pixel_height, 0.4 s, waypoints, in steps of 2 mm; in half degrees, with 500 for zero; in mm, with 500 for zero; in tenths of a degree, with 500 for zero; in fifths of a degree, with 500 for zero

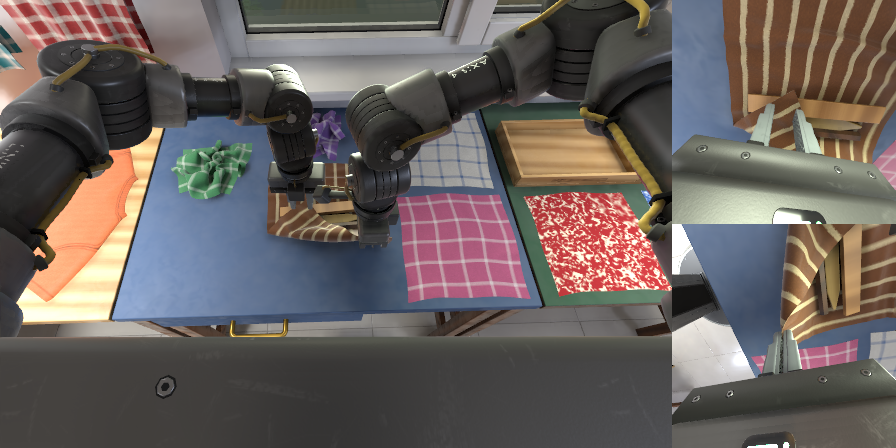R 60 589 284, 0 100 0, -5 0 100, 2. L -79 645 398, -1 100 -1, 100 1 -2, 27. Base. Head 0 62. Camera 1474, 0 88 47, 100 0 0

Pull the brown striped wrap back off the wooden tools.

R366236443500500500502 L302206406500500500500 B500500500 E499500
